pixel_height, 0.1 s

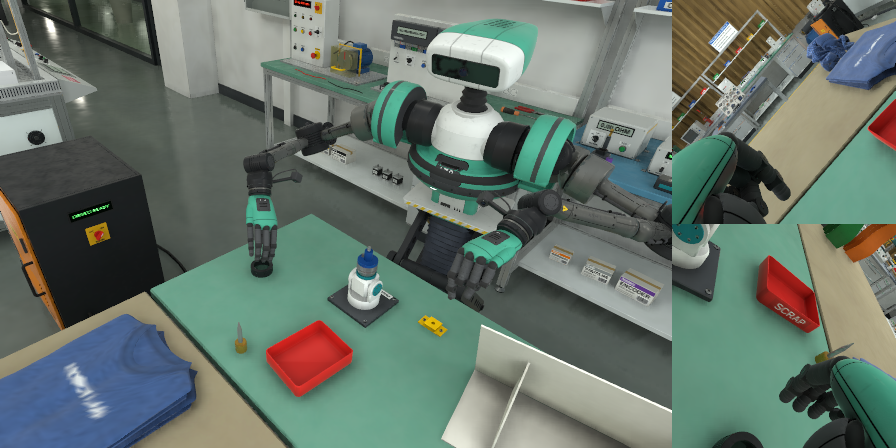R -152 683 913, -12 99 -12, 32 -7 -95, 74, tips 15 2 125, 21 91 126, 4 91 125, -12 92 122, -28 94 108. L 261 537 605, -25 92 -31, 80 38 46, 19, tips 15 -23 124, 15 -71 125, 6 -43 74, -10 -40 66, -22 -40 59. Base. Camera 763, 3 55 84, 100 -5 0

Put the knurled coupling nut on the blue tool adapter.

R263249073503500496499t500500500i500500500m500500500r500500500l500500500 L460291227500500500501t500500500i500500500m500500500r500500499l500500499 B500500500
